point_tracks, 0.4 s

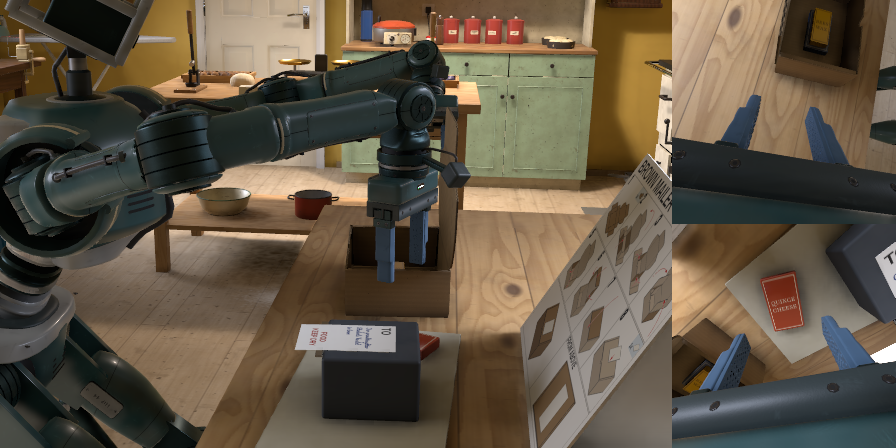R 87 51 1188, 0 96 27, -53 23 -82, 78. L 166 -120 1637, -3 92 -40, -100 -2 4, 50. Base. Camera 500, 1 -96 -27
0: (402.8, 172.9, 1.155)
1: (417.9, 252.5, 1.228)
2: (383.1, 272.6, 1.148)
10: (425.9, 99.6, 1.685)
11: (407.3, 156.5, 1.638)
12: (445.9, 157.1, 1.636)
base: (0.000, 0.000, 0.000)

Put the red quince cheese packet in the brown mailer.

0: (402.2, 233.1, 1.178)
1: (415.7, 308.8, 1.247)
2: (384.3, 330.0, 1.174)
10: (425.9, 99.6, 1.685)
11: (407.2, 156.4, 1.638)
12: (445.8, 157.0, 1.636)
